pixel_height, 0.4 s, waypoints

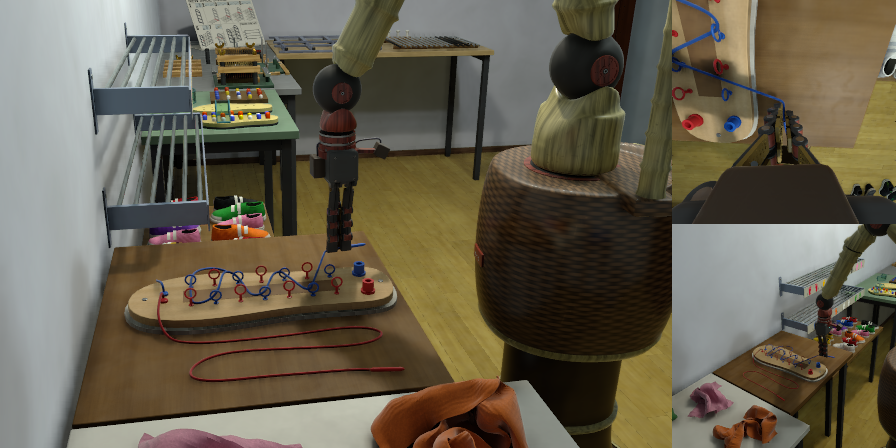R 8 506 1195, 1 100 -1, -28 1 96, 3. Camera 556, 0 37 93, 100 -1 0

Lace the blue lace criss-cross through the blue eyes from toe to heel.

R331234049502545500497
